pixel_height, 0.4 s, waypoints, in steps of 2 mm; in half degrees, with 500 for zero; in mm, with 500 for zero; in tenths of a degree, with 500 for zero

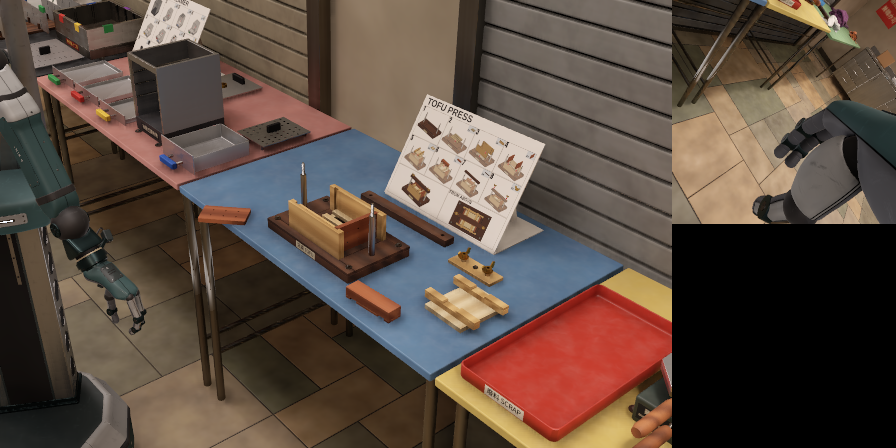R -449 1073 1417, -1 100 -7, 84 -3 -54, 44, tips 15 17 124, 21 76 125, 4 76 125. Base. Camera 1965, 0 51 86, 100 1 0

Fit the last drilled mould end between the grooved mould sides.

R125321446500500500501t500500500i500500500m500501500 B578507611
